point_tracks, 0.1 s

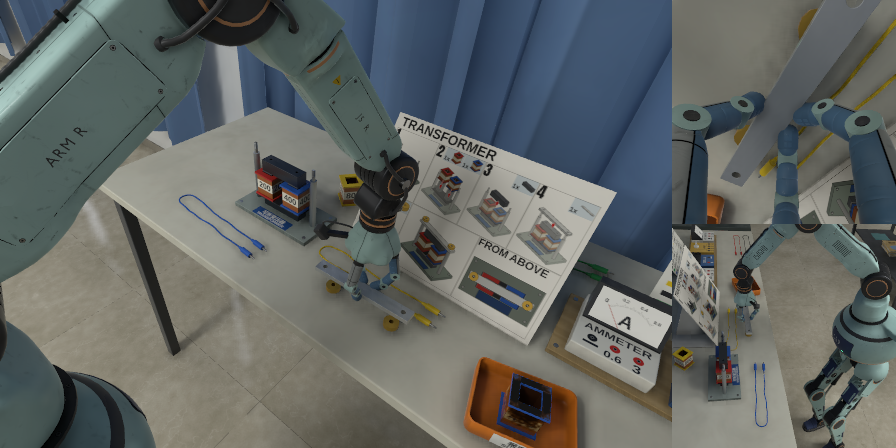R 55 116 766, -8 79 61, 61 -45 66, 21, tips 0 -26 147, 11 11 143, -11 11 143. Base. Camera 1423, 5 -77 -63
0: (373.2, 235.6, 0.693)
1: (358.2, 291.1, 0.752)
2: (370.6, 279.0, 0.780)
3: (0.000, -0.026, 0.147)
4: (0.011, 0.011, 0.143)
5: (-0.011, 0.011, 0.143)
base: (0.000, 0.000, 0.000)

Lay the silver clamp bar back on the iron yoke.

0: (364.7, 205.1, 0.688)
1: (352.7, 261.3, 0.752)
2: (360.6, 254.3, 0.769)
3: (0.000, -0.006, 0.139)
4: (0.006, 0.000, 0.138)
5: (-0.006, 0.000, 0.138)
